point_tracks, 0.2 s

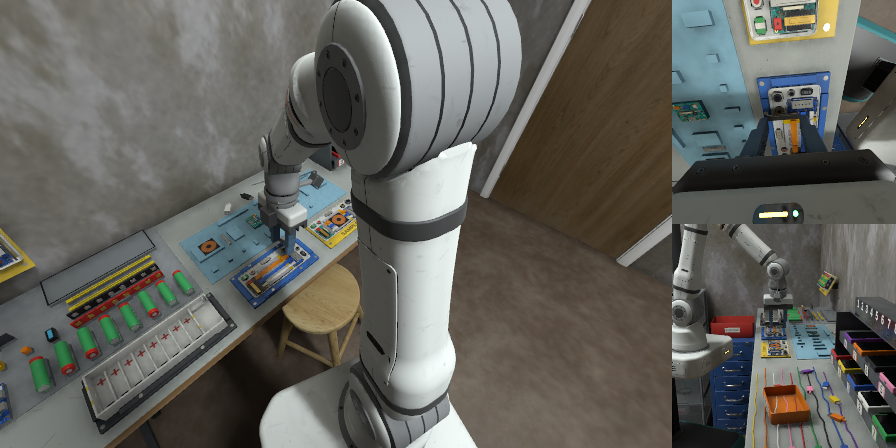R -125 44 659, -11 77 63, 71 51 -48, 41. Camera 557, 0 -68 -73
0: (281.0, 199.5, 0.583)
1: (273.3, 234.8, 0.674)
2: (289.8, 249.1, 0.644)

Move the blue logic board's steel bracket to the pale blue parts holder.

0: (277.6, 184.5, 0.614)
1: (271.9, 221.1, 0.703)
2: (284.9, 231.9, 0.678)
